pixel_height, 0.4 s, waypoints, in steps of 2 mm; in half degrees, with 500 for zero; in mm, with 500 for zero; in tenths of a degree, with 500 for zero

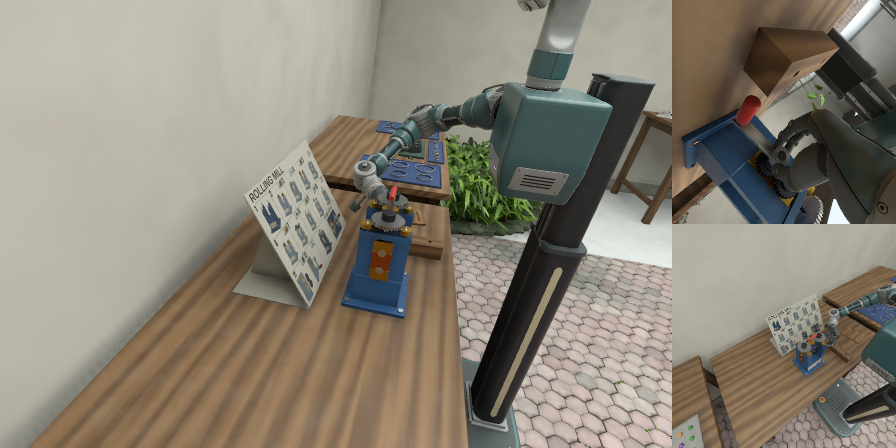R 174 490 860, -20 7 -98, 92 35 -16, 18, tips 13 31 124, 25 63 125, 6 64 125, -10 43 56, -22 41 51. Base. Camera 1362, 4 49 87, 100 -8 0

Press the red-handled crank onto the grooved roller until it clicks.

R386228436500500500485t506533486i496481492m499484492r500500500l500500500 B500500500
